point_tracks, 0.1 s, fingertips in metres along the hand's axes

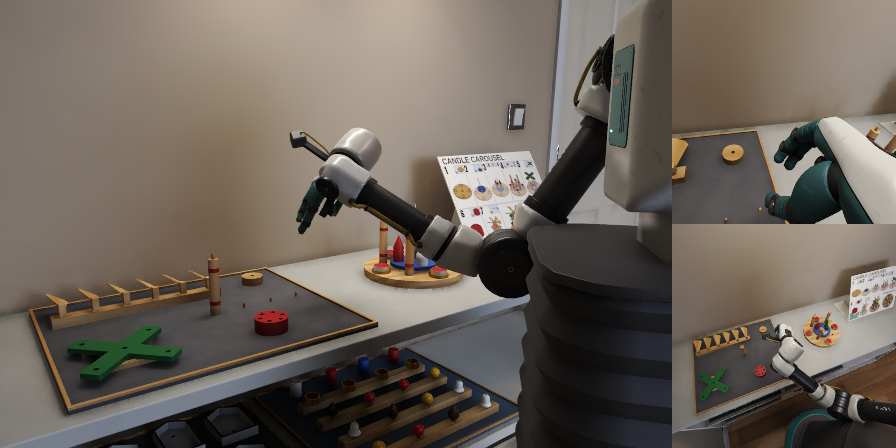R -65 -3 1086, -45 83 33, 2 -36 93, 32, tips 14 23 125, 24 70 125, 7 71 125, -10 40 66, -21 40 59. Base. Camera 1205, 0 -98 -20
0: (329.8, 170.2, 1.046)
1: (301.8, 226.3, 1.062)
2: (303.9, 216.9, 1.110)
3 thumb: (0.014, 0.023, 0.125)
4 index: (0.024, 0.070, 0.125)
5 middle: (0.007, 0.071, 0.125)
6 ring: (-0.010, 0.040, 0.066)
7 little: (-0.021, 0.040, 0.059)
base: (0.000, 0.000, 0.000)

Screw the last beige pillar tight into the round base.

0: (314.5, 169.2, 1.042)
1: (291.8, 228.3, 1.052)
2: (289.8, 218.5, 1.100)
3 thumb: (0.015, 0.023, 0.125)
5 middle: (0.006, 0.070, 0.126)
